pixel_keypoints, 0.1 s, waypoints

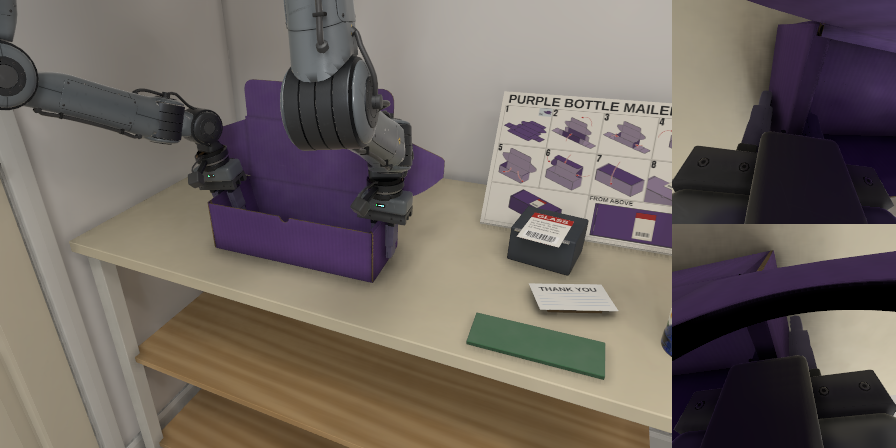R 96 49 1023, 3 88 48, 91 17 -37, 15. L -224 -23 1145, 23 84 49, 89 2 -45, 27. Base. Camera 567, -3 -88 -47

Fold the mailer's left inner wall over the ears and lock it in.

R549461504541540502554544504 L385411504405486506390484501 B500500500
